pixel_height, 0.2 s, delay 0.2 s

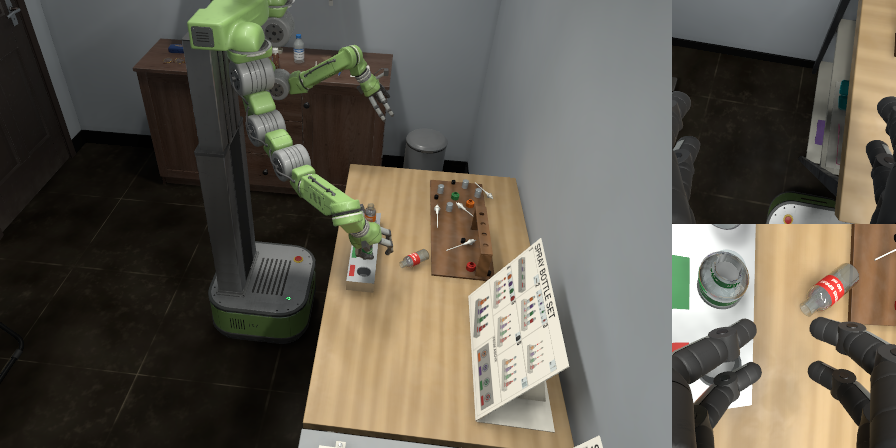R 149 1130 1219, 41 84 35, 91 -42 -6, 37, tips 18 -27 147, 18 26 146, -18 26 147, -18 -26 147. L 216 1049 1961, 59 81 2, 3 0 -100, 126, tips 18 74 147, 18 -74 147, -18 -74 147, -18 74 147. Base. Camera 1254, 1 65 76, 100 -2 0

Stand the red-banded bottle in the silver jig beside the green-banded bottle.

R384250108466435492500t500500500i500500500m500499500r500501500 L385106204500500500500t500500500i500500500m500500500r500500500 B500500500
